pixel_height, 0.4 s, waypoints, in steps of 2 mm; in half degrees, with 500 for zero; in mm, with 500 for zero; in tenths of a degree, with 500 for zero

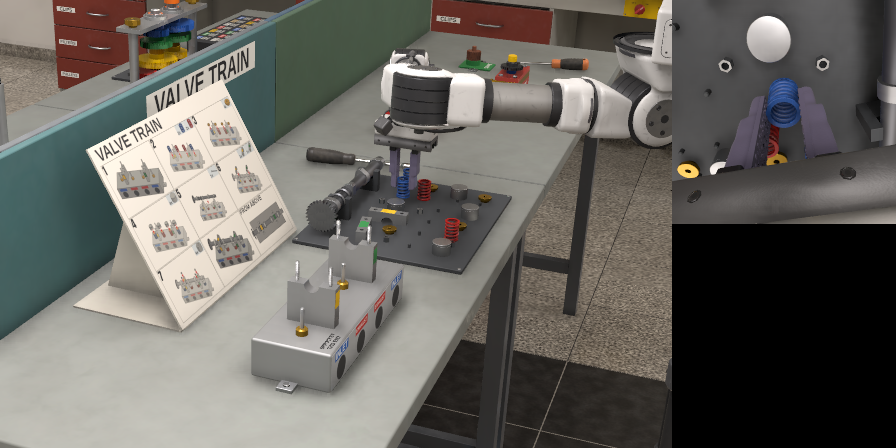R 153 757 1993, 1 100 0, -93 1 37, 24. Base. Camera 1671, 1 39 92, 100 -3 0

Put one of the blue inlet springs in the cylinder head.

R390164495500500500476 B500500500
